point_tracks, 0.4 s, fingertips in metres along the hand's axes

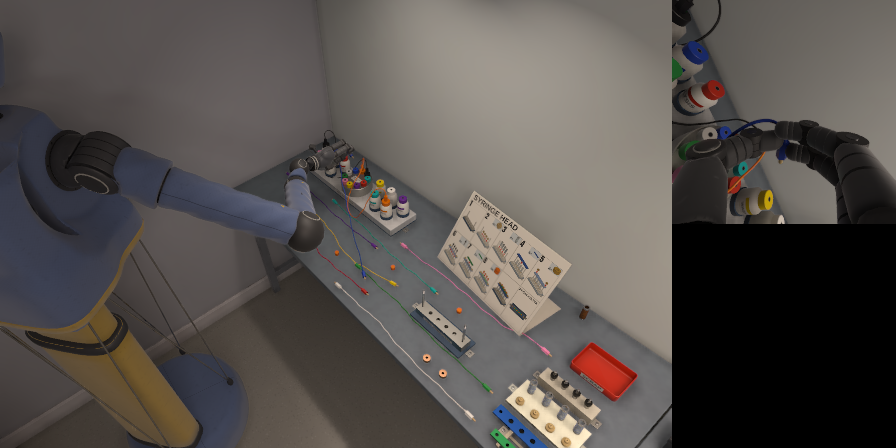R 50 -306 1968, 73 -34 59, 38 -52 -77, 0, tips 0 -12 161, 15 -1 157, -15 13 162. Base. Camera 1402, -10 -71 -70
0: (325.7, 157.5, 1.897)
1: (345.9, 151.6, 1.976)
2: (347.8, 148.6, 1.960)
3 thumb: (0.000, -0.012, 0.161)
4 index: (0.015, -0.001, 0.157)
5 middle: (-0.015, 0.013, 0.162)
base: (0.000, 0.000, 0.000)

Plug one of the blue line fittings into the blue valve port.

0: (328.6, 158.1, 1.925)
1: (348.1, 149.6, 1.999)
2: (350.8, 148.3, 1.982)
3 thumb: (0.000, 0.012, 0.142)
4 index: (0.015, -0.010, 0.149)
5 middle: (-0.015, -0.011, 0.148)
